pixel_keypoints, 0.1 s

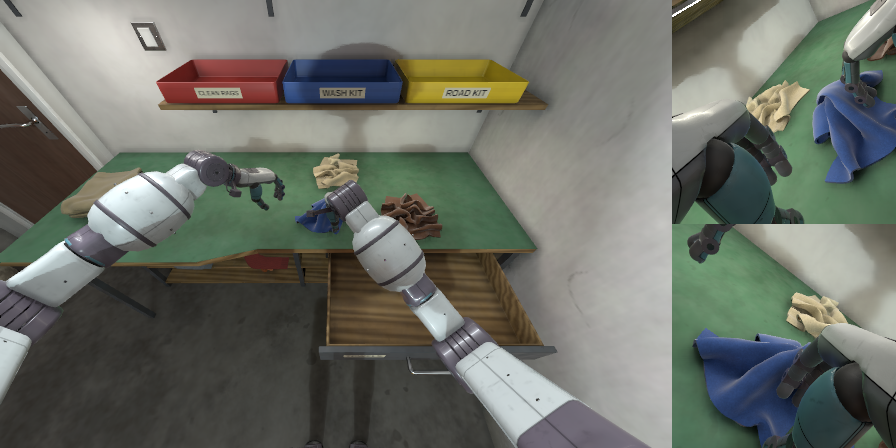R -9 -10 822, 0 62 78, -13 -78 61, 45, tips 22 25 153, 29 91 155, 6 91 154. L -230 -85 806, 9 58 81, -63 66 -41, 39, tips 21 -28 153, 30 -87 154, 6 -88 155. Base. Head 0 49. Camera 1464, 0 -66 -75

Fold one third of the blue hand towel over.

R497460501498505500496484501t500500500i500500500m500499500 L424426500430470503441457497t500500499i500500500m500500501 B500500500
